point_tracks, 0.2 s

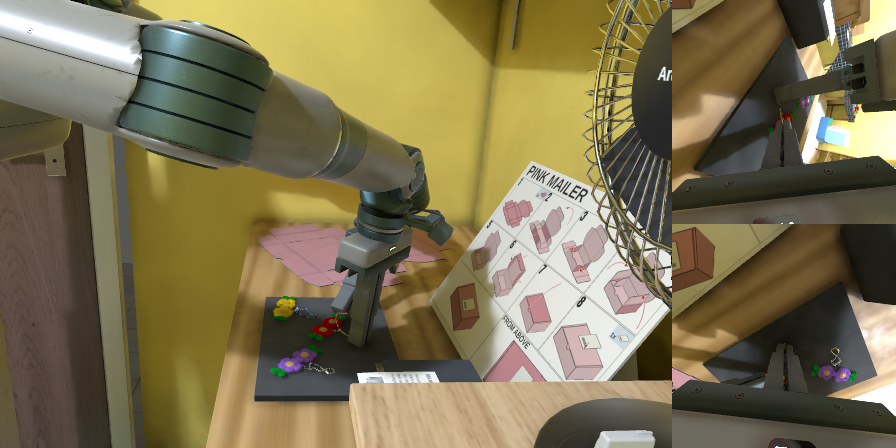R 35 165 804, -15 92 36, -57 22 -79, 3. L 10 131 856, -47 74 -47, -29 -64 -71, 2. Base. Camera 416, 5 -95 -30
0: (372.6, 261.8, 0.761)
1: (362.9, 330.9, 0.813)
2: (354.5, 336.8, 0.794)
10: (374.2, 247.5, 0.913)
11: (339.0, 301.4, 0.848)
12: (342.9, 308.8, 0.864)
base: (0.000, 0.000, 0.000)

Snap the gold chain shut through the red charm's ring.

0: (372.7, 262.5, 0.761)
1: (362.5, 331.9, 0.812)
2: (355.2, 337.1, 0.796)
10: (374.3, 247.6, 0.913)
11: (339.4, 301.9, 0.849)
12: (342.9, 308.6, 0.863)
